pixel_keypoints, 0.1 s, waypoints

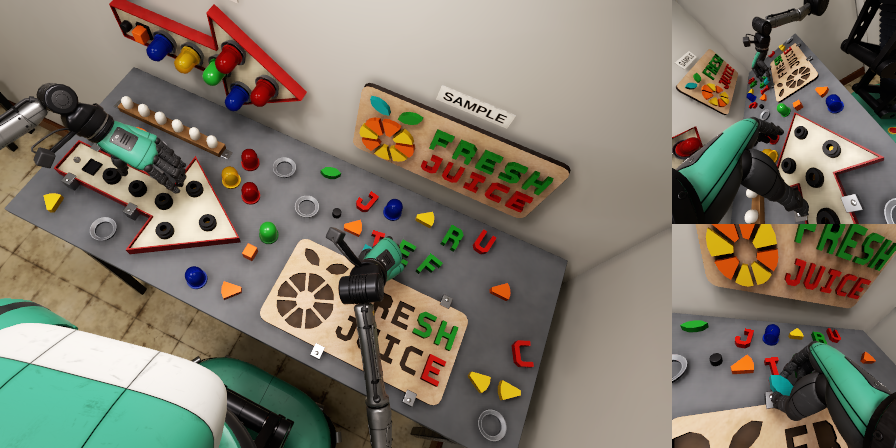R 73 65 969, -24 11 96, 81 -52 26, 11, tips 15 29 124, 15 65 125, 7 45 62, -10 43 56, -22 42 51. L -385 -93 906, -5 40 92, -96 -27 6, 96, tips 15 12 123, 21 -106 124, 4 -106 125, -13 -107 122, -28 -104 102. Base. Camera 960, 7 -41 -91

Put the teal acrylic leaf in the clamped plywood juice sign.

R524534501503545500509536498t501510498i501490497m500500500r500500500l501499501 L293382499288420498340442499 B500500500
